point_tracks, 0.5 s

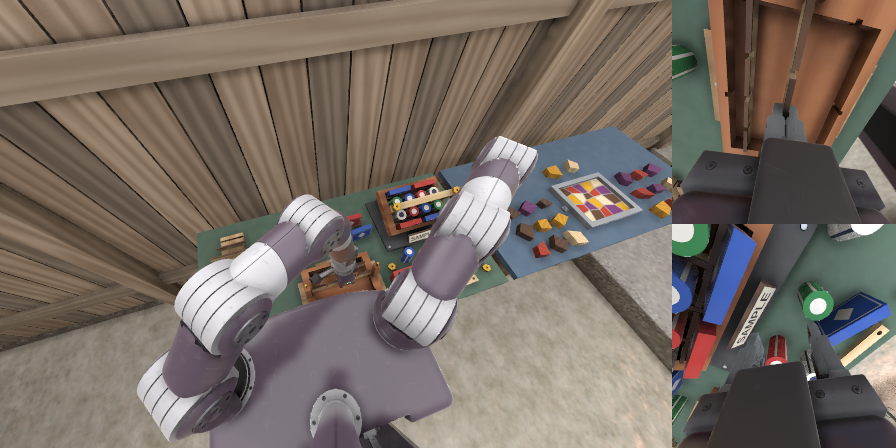R 399 35 919, 0 52 85, 88 41 -25, 57. L 21 194 848, 0 52 85, 31 81 -50, 5. Base. Camera 904, 0 -52 -85
0: (454.3, 214.8, 0.817)
1: (431.1, 228.0, 0.929)
2: (451.4, 236.6, 0.910)
10: (341.7, 265.9, 0.746)
11: (342.2, 282.3, 0.842)
12: (339.9, 275.5, 0.854)
base: (0.000, 0.000, 0.000)

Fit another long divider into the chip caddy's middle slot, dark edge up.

10: (341.9, 267.1, 0.747)
11: (342.1, 282.7, 0.844)
12: (340.3, 277.4, 0.854)
